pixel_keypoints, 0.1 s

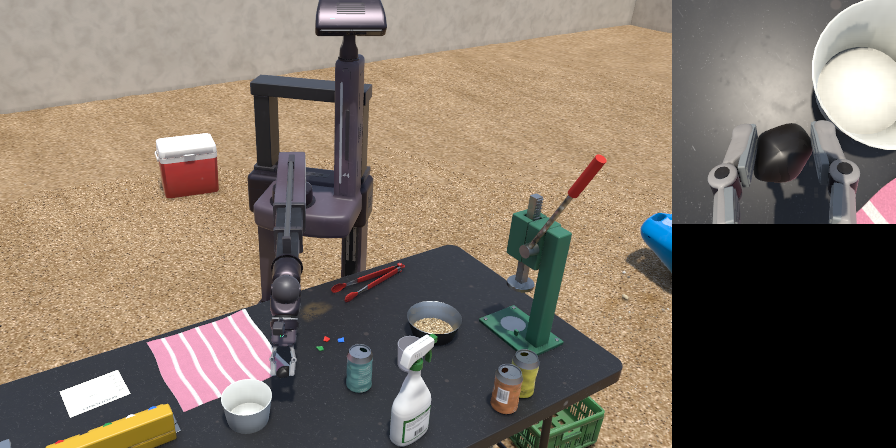R -129 355 1529, -3 98 -18, -100 -2 2, 32. Camera 1160, 1 -87 -48

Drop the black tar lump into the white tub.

R436654484441730486427729486
